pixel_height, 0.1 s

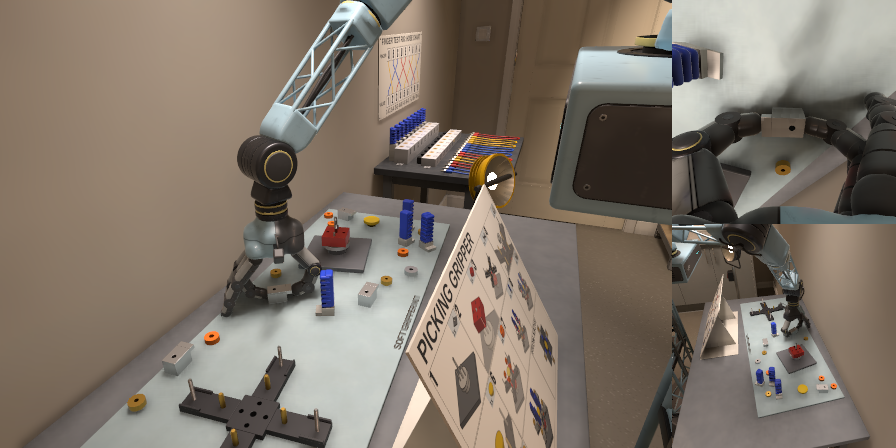R -133 484 700, -2 100 -1, -98 -2 -18, 44, tips 0 -36 158, 30 103 172, 0 31 160, -30 101 173. Camera 505, -2 43 90, 100 4 0

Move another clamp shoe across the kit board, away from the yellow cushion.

R279294019501500499485t500503499i500498501m500497499r500500500
